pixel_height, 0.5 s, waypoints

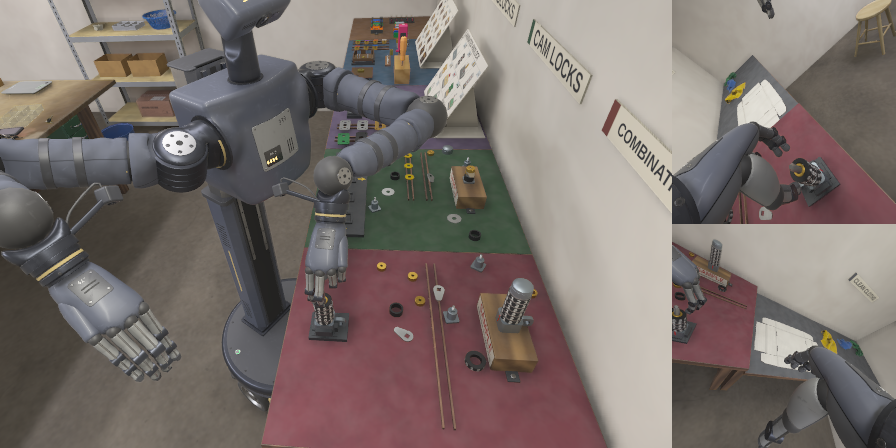R -300 480 314, 0 100 0, 85 0 -53, 96, tips 15 -12 123, 21 106 124, 4 106 125, -13 107 122, -28 104 102. L -59 611 509, 0 100 0, 18 0 98, 47, tips 16 -16 124, 24 -78 125, 7 -78 125, -10 -42 59, -22 -41 54. Camera 753, -3 66 75, 100 5 0

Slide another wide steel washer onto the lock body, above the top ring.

R142337273t500500500r500500500 L320276169500500500502t500501500i500499500m500500500r500503506l500501505
